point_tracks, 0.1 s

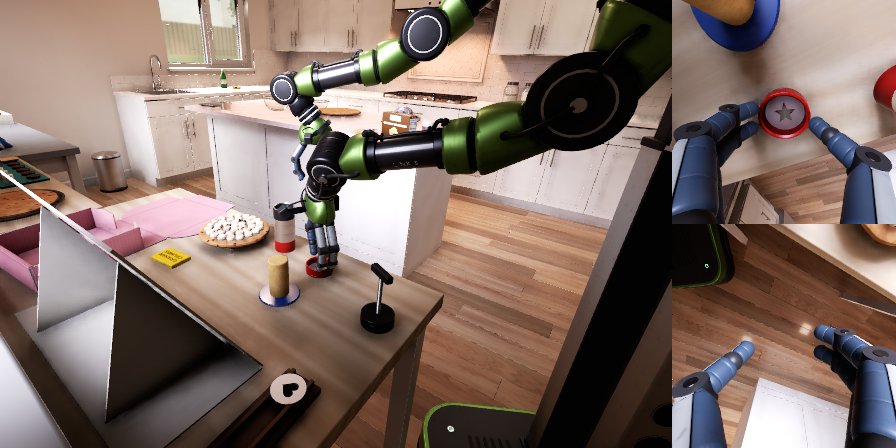R -56 -136 972, -3 91 42, -99 -7 9, 62, tips 0 -40 146, 12 39 146, -12 39 146. L -36 69 749, -1 91 41, -38 -38 84, 51, tips 0 35 145, 12 -33 147, -12 -34 147. Base. Camera 417, 3 -91 -42
0: (314.8, 129.7, 0.922)
1: (329.3, 174.7, 0.969)
2: (300.2, 173.0, 0.976)
3: (0.000, -0.040, 0.146)
4: (0.012, 0.039, 0.146)
5: (-0.012, 0.039, 0.146)
10: (317.9, 202.5, 0.700)
11: (312.7, 247.8, 0.779)
12: (324.2, 263.2, 0.719)
13: (0.000, 0.035, 0.145)
14: (0.012, -0.033, 0.147)
15: (-0.012, -0.034, 0.147)
base: (0.000, 0.000, 0.000)

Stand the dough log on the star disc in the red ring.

0: (313.6, 130.3, 0.918)
1: (328.1, 175.2, 0.967)
2: (298.5, 174.2, 0.966)
3: (0.000, -0.040, 0.145)
10: (317.7, 196.2, 0.694)
11: (312.5, 242.5, 0.773)
12: (324.1, 257.6, 0.712)
13: (0.000, 0.035, 0.146)
